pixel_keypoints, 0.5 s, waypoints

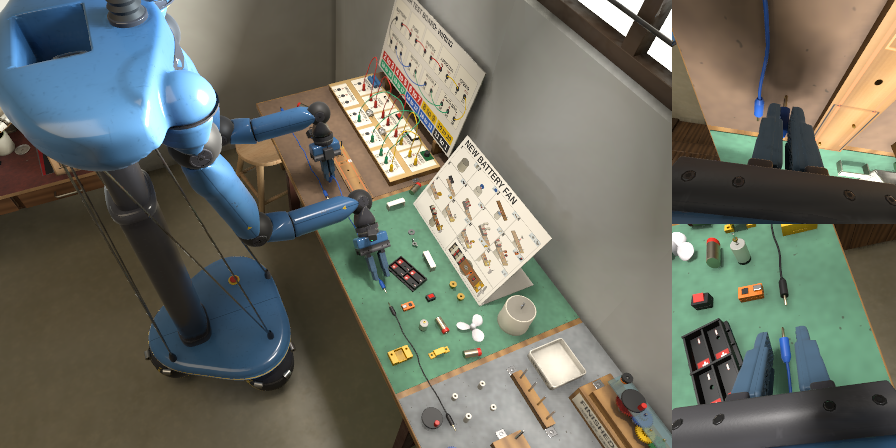R 132 149 1506, 28 96 8, -93 30 -23, 25. L -23 -167 1745, 14 84 53, 92 -30 23, 10. Base. Camera 1339, 0 -61 -80

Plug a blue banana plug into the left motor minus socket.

R533523508550577507539583509 L487378500495425499489427501 B500500500
